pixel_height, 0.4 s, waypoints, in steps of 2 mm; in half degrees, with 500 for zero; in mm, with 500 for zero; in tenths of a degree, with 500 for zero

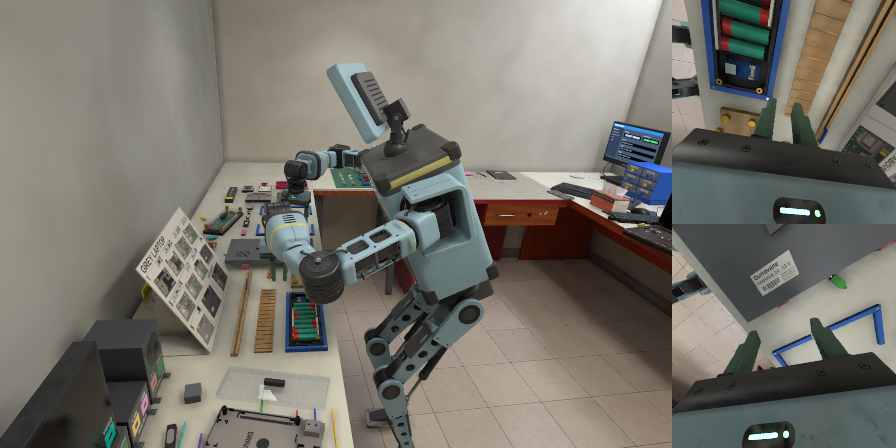R -139 623 1499, 0 100 0, -98 0 18, 71. L -152 643 1087, 1 100 -1, -99 0 -11, 22. Base. Camera 1530, 1 39 92, 100 -4 0

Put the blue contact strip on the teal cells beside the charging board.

R295219453 L246269434500501500508 B500500500
